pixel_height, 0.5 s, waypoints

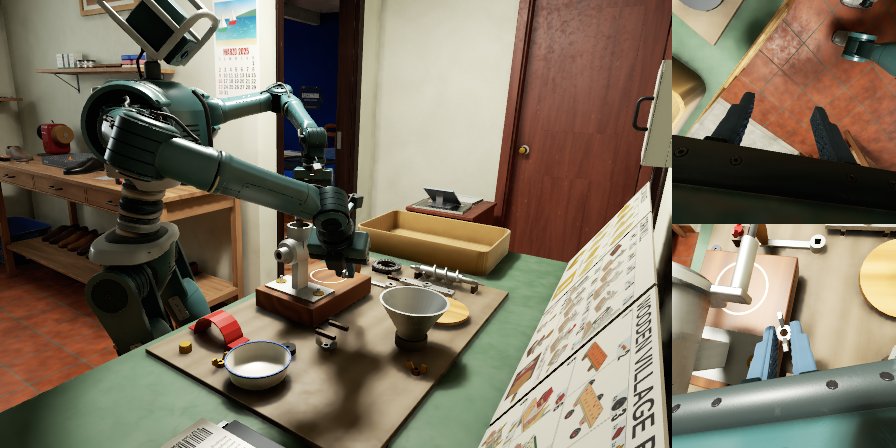R 29 338 861, 16 77 62, 97 0 -25, 15. L -60 316 1301, 0 100 0, -100 0 7, 62. Base. Camera 450, 1 27 96, 100 -3 0

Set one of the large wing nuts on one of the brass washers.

R340271112492460500495 L312208134500500500501 B500500500
